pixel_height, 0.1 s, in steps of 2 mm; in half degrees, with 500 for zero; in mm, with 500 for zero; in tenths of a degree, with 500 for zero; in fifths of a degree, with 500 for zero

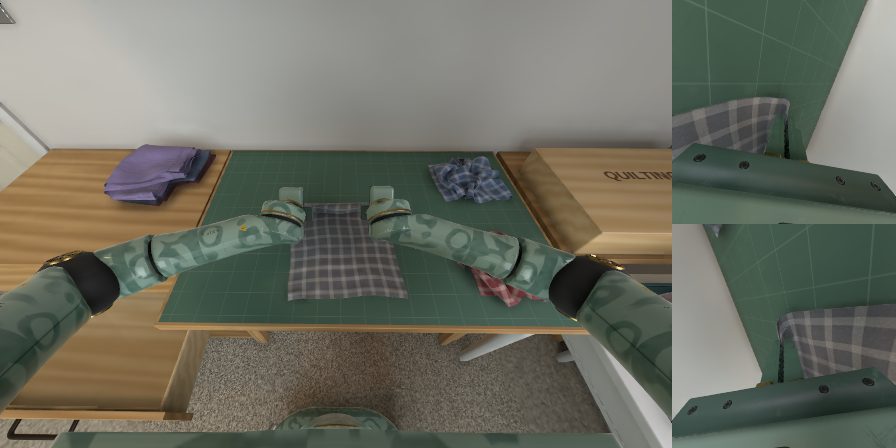R 100 480 442, 1 63 77, 0 77 -63, 3. L -96 481 438, 1 64 77, 1 -77 64, 3. Base. Head 0 52. Camera 1322, 0 78 62, 100 0 0

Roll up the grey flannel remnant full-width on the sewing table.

R373201419498500500502 L299202418498500500503 B500500500 E500500
